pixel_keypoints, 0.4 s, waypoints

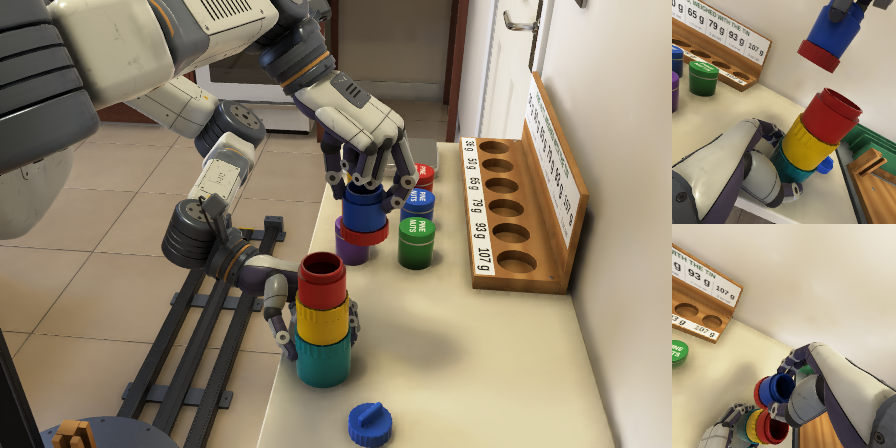R 33 -34 709, 1 84 54, 93 18 -31, 40, tips 15 18 125, 24 72 125, 6 73 125, -10 42 56, -22 42 51. L -19 143 788, 35 82 -44, -92 22 -33, 58, tips 16 -11 124, 25 -84 126, 6 -84 126, -11 -43 56, -22 -42 51. Base. Camera 582, 0 -84 -54

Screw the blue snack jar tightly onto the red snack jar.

R484316450464481439508475473t502522496i499489498m500489497r500500501l500500500 L452551500459686503507664497t502468493i497519497m500515497r500501500l500500500 B500500500
